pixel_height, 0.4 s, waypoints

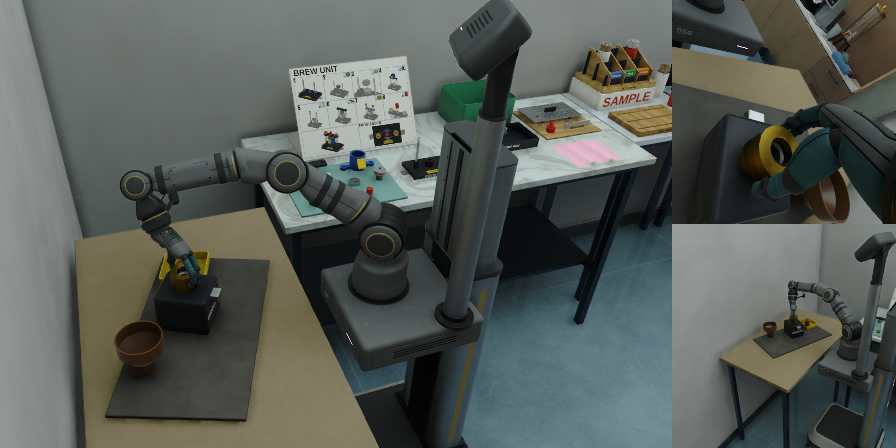R -308 915 1060, 0 100 0, 74 0 -68, 66, tips 13 0 104, 20 79 105, 5 79 105. Base. Camera 1063, 2 59 81, 100 -3 0

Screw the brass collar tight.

R182272148501500500490t500505500i500494500m500495500 B500500500
